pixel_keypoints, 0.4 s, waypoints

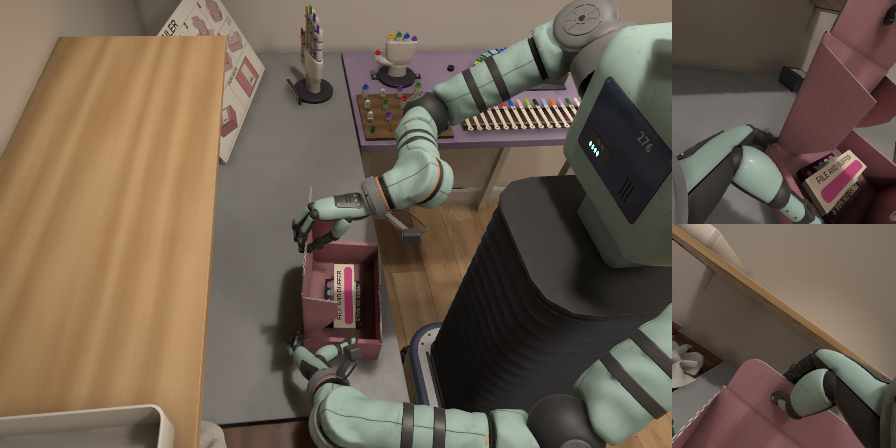R -43 35 746, -49 72 49, -86 -34 -38, 0, tips 14 37 102, 17 47 105, 3 46 104. L -19 198 842, 36 -30 88, 93 8 -36, 81, tips 14 12 103, 18 -88 105, 3 -89 105. Base. Camera 837, 5 -63 -77

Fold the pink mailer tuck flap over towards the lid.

R530462524480538504471530500t502521489i499482491m501495497 L459724503513674505465660501t488492500i500499500 B501500500
